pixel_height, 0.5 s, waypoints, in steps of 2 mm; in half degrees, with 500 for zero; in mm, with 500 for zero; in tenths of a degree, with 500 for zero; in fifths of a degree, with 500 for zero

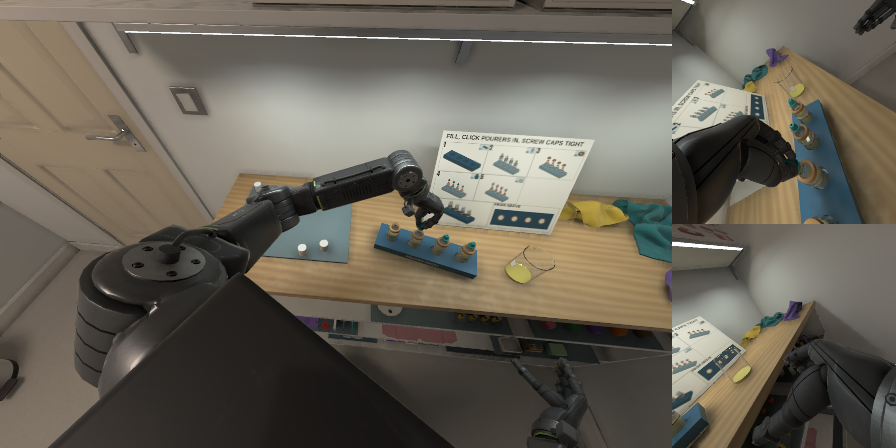R 430 556 56, 2 34 94, 100 1 -2, 81, tips 13 -10 103, 18 89 104, 4 90 105, -11 90 102, -24 88 86. L 240 491 379, -1 100 0, -100 -1 -3, 5, tips 13 -30 105, 20 -46 105, 5 -48 105, -8 -35 49, -18 -35 44. Base. Head 36 52. Camera 1474, 0 79 61, 100 0 0

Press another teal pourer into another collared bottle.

R539363459500500500500t500500500m500500500l500500500 L423224489501500499495t500491497i500502499m500505497r500500499l500500500 B500500500
